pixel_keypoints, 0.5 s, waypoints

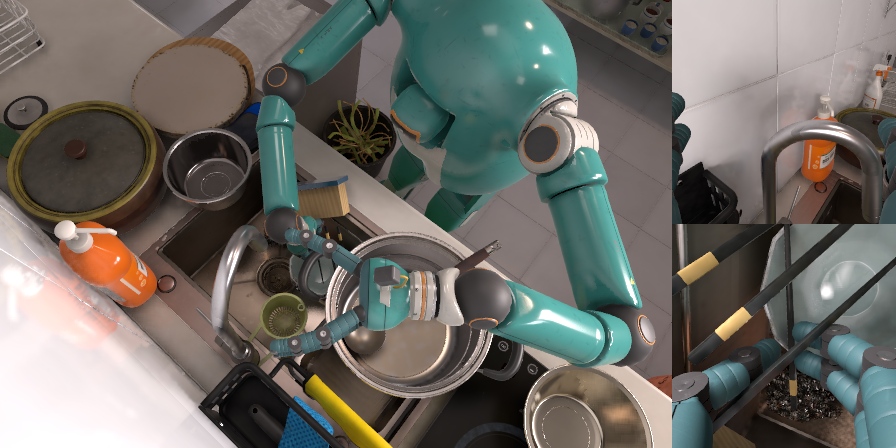R -52 43 1179, 23 17 96, -45 89 -5, 8, tips 0 -11 144, 12 14 147, -12 15 147. L -57 82 597, -100 -4 5, 6 -89 46, 126, tips 0 75 145, 12 -74 147, -12 -74 147. Base. Camera 1228, 4 -42 -91

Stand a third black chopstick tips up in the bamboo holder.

R465514504482516503476535503t500496501i500501500m500500500 L550601499460516500448682499 B500500500
